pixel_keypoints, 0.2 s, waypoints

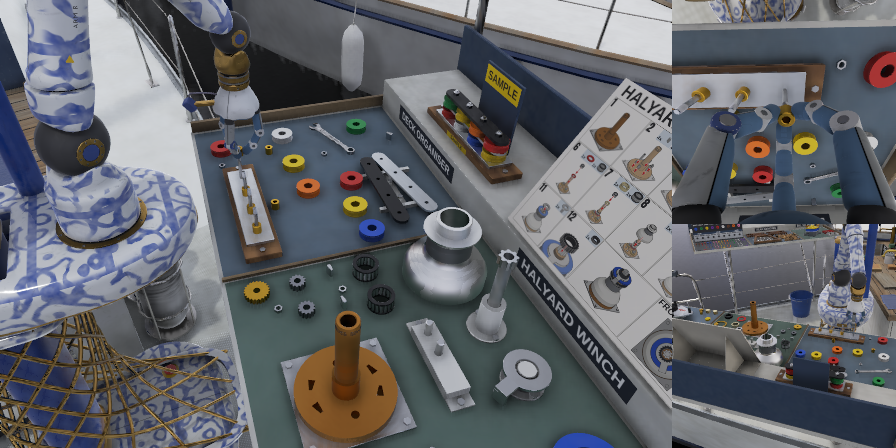R -206 -160 1114, -5 75 66, 23 -63 74, 12, tips 0 -13 146, 15 9 146, -10 6 146. Base. Camera 1577, 1 -75 -66

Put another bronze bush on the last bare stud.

R400324512403402515406395507t500510496i487491493m512494493 B500500500
